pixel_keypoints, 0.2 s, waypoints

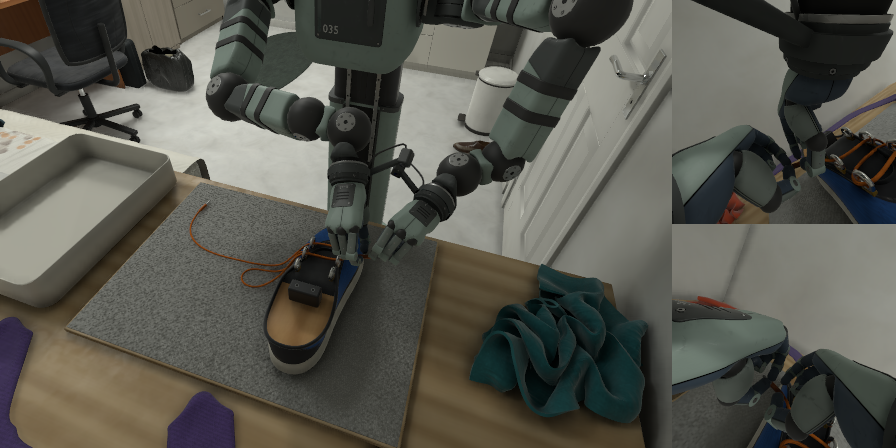R 39 53 596, 22 88 42, -33 47 -82, 6, tips 15 26 90, 15 53 92, 6 37 62, -8 34 55. L 55 54 588, -60 75 28, 31 -11 95, 0, tips 15 -31 91, 16 -43 92, 6 -36 57, -8 -35 51. Base. Camera 582, 3 -71 -71

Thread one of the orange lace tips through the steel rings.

R508445503526546498522557506t500504501i501495500m500500500r500500500 L588462500536550503534554496t500497498i501504498m500500501r500500500 B500501500
